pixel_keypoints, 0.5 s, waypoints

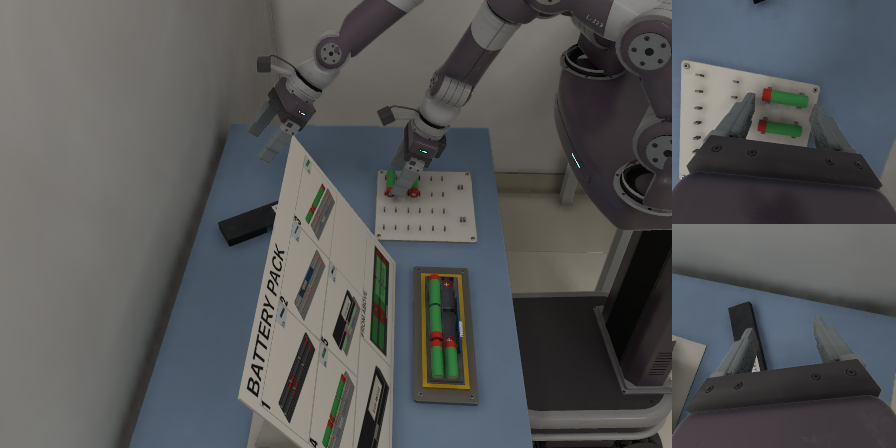R -144 -158 1283, -62 69 36, -33 -65 68, 78. L 125 -96 1319, -35 65 68, 7 -70 71, 77. Camera 896, -4 -71 -70

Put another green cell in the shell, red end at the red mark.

R462305500 L588366507562415501562452513
